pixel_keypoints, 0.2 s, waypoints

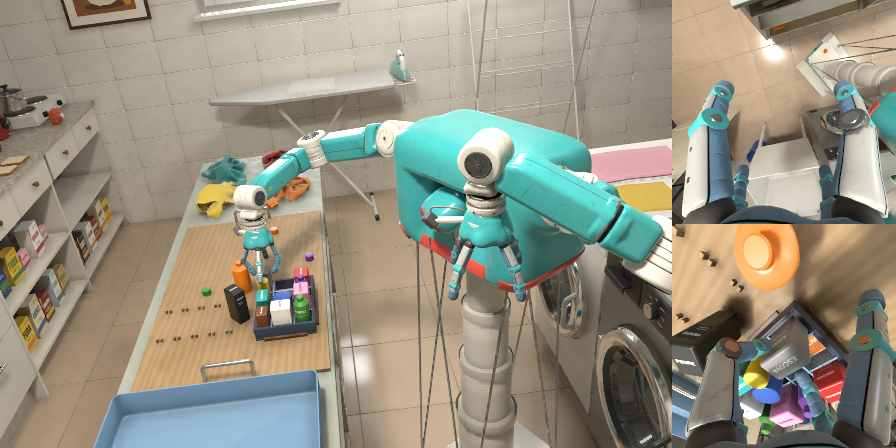R -204 131 1687, 13 94 30, 99 -13 -2, 40, tips 0 -27 123, 91 0 113, 0 27 123, -88 0 115. L 248 85 990, 12 87 48, -55 -34 76, 126, tips 0 73 123, 73 0 123, 0 -73 123, -73 0 123. Base. Camera 996, -12 -87 -47

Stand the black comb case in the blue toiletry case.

R420507500415570500439564499t500500500i505500496m500499500r492500493 L648480500 B500500500
